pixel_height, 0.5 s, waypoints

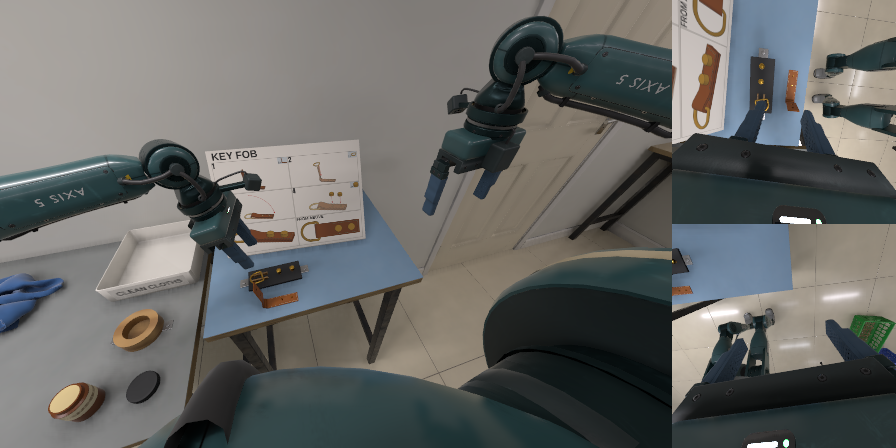R 215 237 325, 0 100 0, 92 0 39, 110. L -180 352 301, 27 96 5, 16 0 -99, 50. Base. Camera 524, 0 68 74, 100 0 0

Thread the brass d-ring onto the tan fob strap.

R456198288 L253264073502460492500 B500500500
